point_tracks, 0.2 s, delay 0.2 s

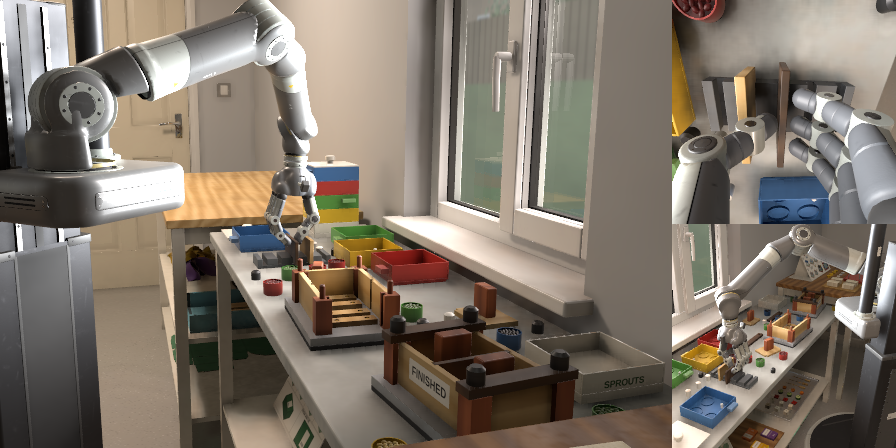R -114 29 1717, -7 98 16, -95 -2 -30, 12, tips 0 -19 175, 30 17 178, 0 17 178, -30 17 178. Base. Camera 1176, 0 -98 -18
0: (292.9, 187.5, 1.697)
1: (296.4, 234.5, 1.722)
2: (284.0, 234.3, 1.712)
3: (0.000, -0.019, 0.175)
4: (0.030, 0.017, 0.178)
5: (0.000, 0.017, 0.178)
6: (-0.030, 0.017, 0.178)
base: (0.000, 0.000, 0.000)

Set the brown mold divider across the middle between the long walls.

0: (293.0, 187.5, 1.697)
1: (295.0, 234.4, 1.721)
2: (285.6, 234.3, 1.713)
3: (0.000, -0.015, 0.175)
4: (0.030, 0.011, 0.178)
5: (0.000, 0.013, 0.178)
6: (-0.030, 0.013, 0.178)
